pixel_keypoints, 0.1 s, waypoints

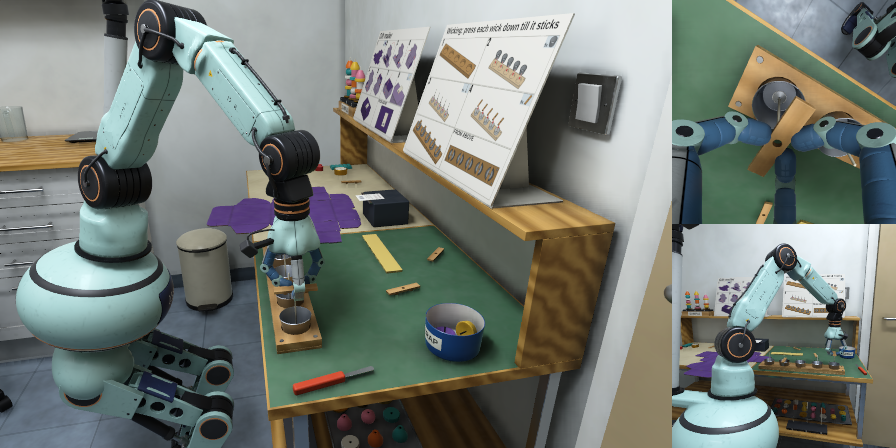R -73 122 807, 0 92 38, -21 -37 90, 16, tips 0 -20 132, 11 8 131, -12 8 132. Base. Camera 503, -1 -93 -38

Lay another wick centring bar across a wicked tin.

R455519504459614511458604496t500504498i499498499m501497499 B500500500
